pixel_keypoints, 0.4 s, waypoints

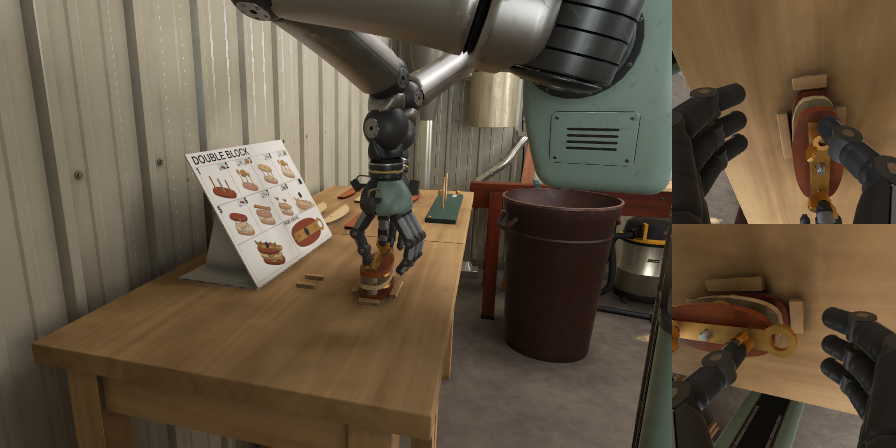R 109 34 1025, -11 99 -8, 30 11 95, 60, tips 0 -40 145, 23 37 147, 0 38 147, -23 38 147. L 89 63 865, 2 97 24, -87 -10 48, 56, tips 0 36 145, 23 -38 146, 0 -38 146, -23 -37 146. Base. Camera 361, 0 -97 -24

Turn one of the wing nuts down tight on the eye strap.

R555445501547526511553528497t500509500i500500500m500500500r500501500 L554449540534539538574548538t500504500i500500500m500500500r500499500 B501500500
